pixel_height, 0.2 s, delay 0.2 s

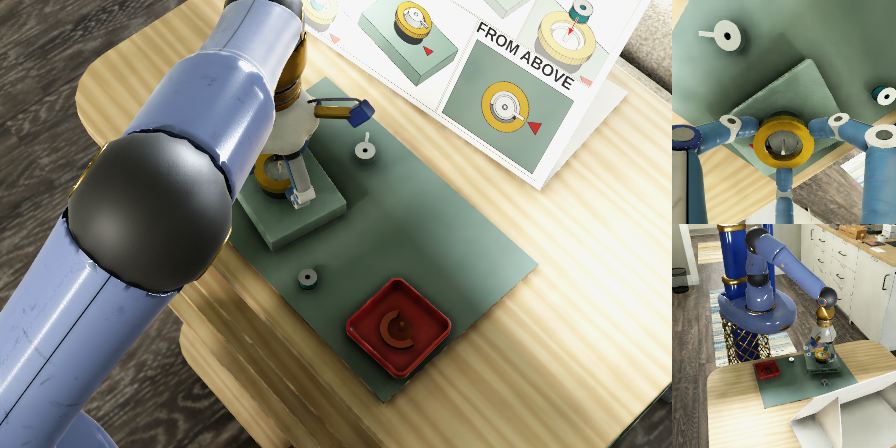R -67 882 564, 0 100 0, -54 0 -84, 54, tips 0 -36 140, 30 17 136, -30 18 135. Base. Camera 933, 0 87 49, 100 0 0

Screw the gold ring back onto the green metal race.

R279170051500607500482t500512496i484491494m516490495
